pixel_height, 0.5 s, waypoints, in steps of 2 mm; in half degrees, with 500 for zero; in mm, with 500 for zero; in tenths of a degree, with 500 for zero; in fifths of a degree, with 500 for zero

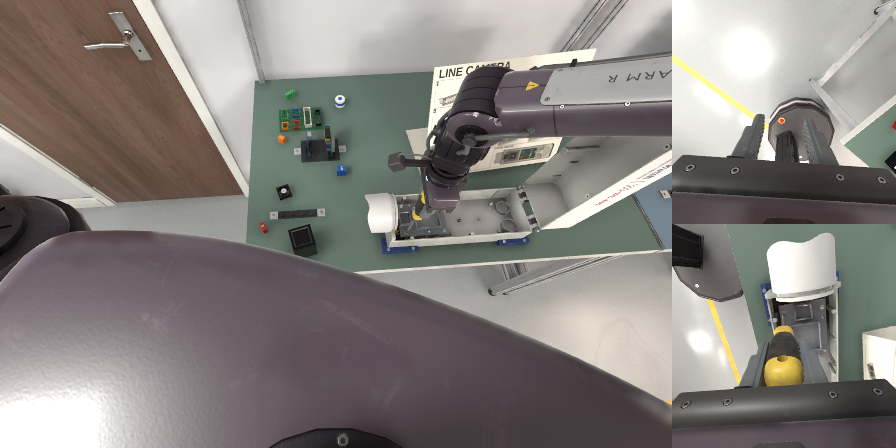R 190 553 289, 0 100 0, -1 0 100, 31. L -485 545 175, 0 100 -1, 76 0 64, 44. Base. Head 20 66. Camera 1599, 0 91 41, 100 0 0

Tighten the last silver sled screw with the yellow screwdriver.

R422206522500619499469 L087254527 B500500500
